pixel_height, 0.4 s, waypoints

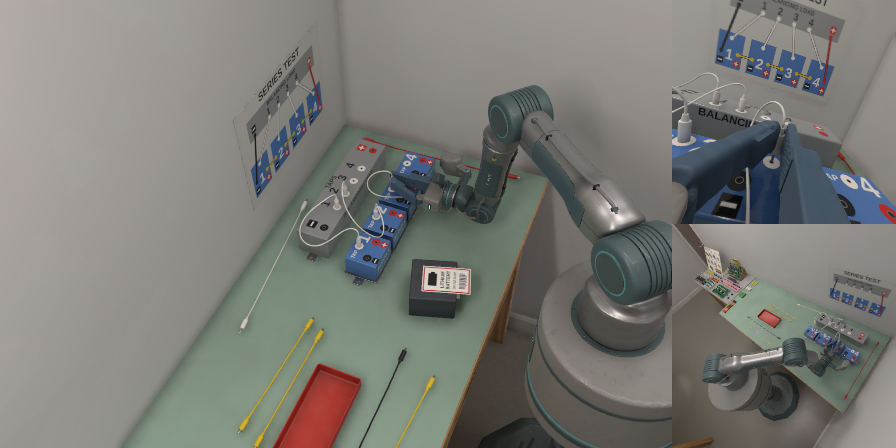R 62 1348 1344, -90 0 44, 44 0 90, 7. Camera 1447, -5 75 66, 100 7 0

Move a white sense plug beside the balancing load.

R393179094501500500501
